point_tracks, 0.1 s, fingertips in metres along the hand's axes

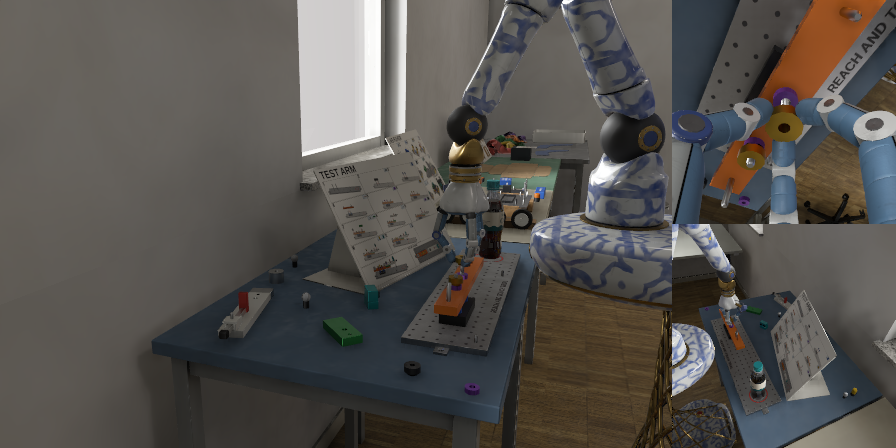R 245 63 1098, 1 97 23, 93 7 -37, 20, tips 0 -17 147, 15 9 146, -16 9 147. Base. Camera 445, -2 -97 -24
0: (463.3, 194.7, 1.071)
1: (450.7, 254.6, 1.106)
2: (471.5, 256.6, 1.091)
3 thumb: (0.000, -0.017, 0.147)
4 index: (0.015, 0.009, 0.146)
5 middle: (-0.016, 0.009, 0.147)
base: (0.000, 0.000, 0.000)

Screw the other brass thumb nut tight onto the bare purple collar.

0: (463.8, 196.3, 1.072)
1: (454.9, 256.5, 1.104)
2: (468.2, 257.7, 1.095)
3 thumb: (0.000, -0.007, 0.142)
4 index: (0.003, 0.003, 0.139)
5 middle: (-0.002, 0.001, 0.139)
